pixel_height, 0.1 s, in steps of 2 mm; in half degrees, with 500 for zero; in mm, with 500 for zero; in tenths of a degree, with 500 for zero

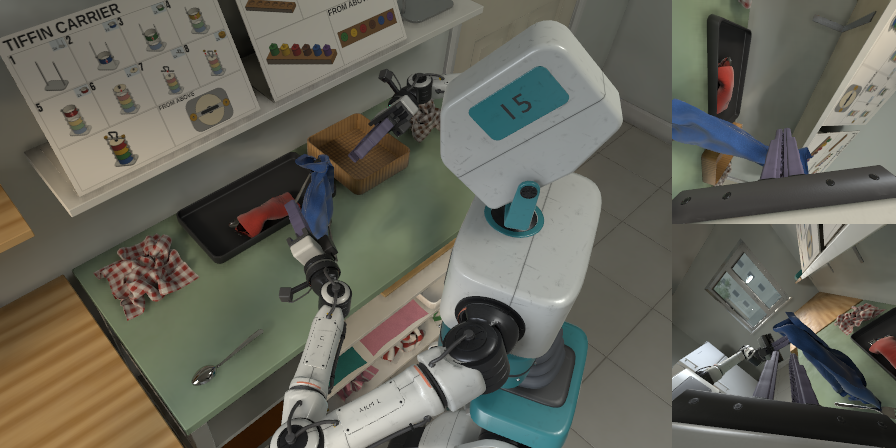R 54 878 1018, -60 14 -79, -44 77 47, 19. L -90 921 886, -36 -1 93, -43 -88 -17, 2. Base. Camera 1942, 0 74 67, 100 0 0

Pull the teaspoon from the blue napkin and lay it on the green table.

R354153533514499510503 L293212507500500500498 B500500500
